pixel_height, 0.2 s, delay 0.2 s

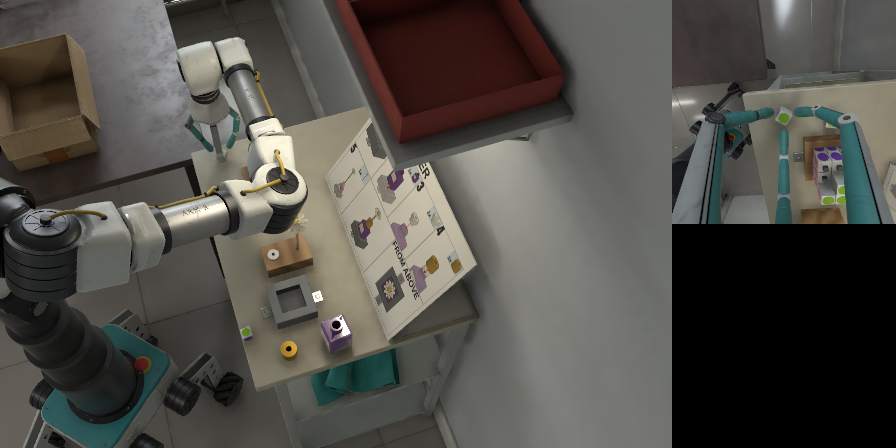R -282 1356 952, 0 100 0, 96 0 -29, 35, tips 0 -24 200, 21 12 200, -21 12 200. Camera 1389, -1 87 49, 100 1 0

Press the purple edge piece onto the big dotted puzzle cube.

R220150031500499500486t500508500i492495500m506496500
